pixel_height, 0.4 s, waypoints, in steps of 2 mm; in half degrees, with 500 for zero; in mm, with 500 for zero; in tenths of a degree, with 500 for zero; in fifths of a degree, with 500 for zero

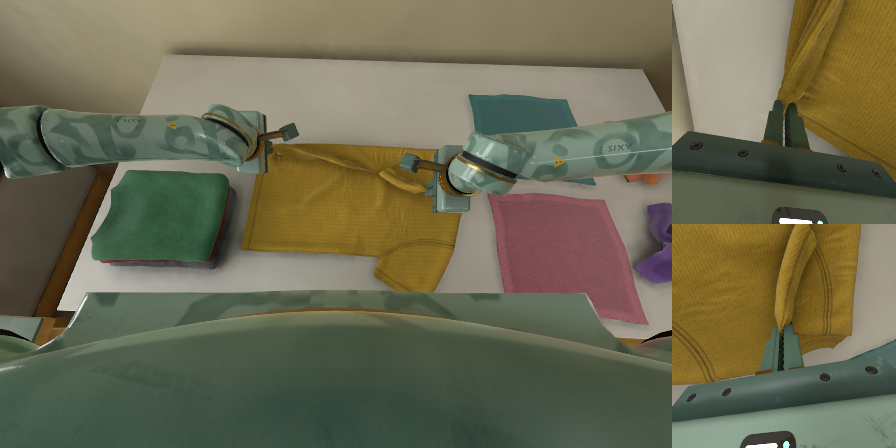R 203 471 260, 2 94 33, 4 -33 94, 3. L -160 478 376, 3 83 56, -3 56 -83, 5. Base. Head 0 69. Camera 1291, 0 93 36, 100 0 0

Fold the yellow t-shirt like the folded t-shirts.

R429191406500500500497 L266147406502500500495 B500500500
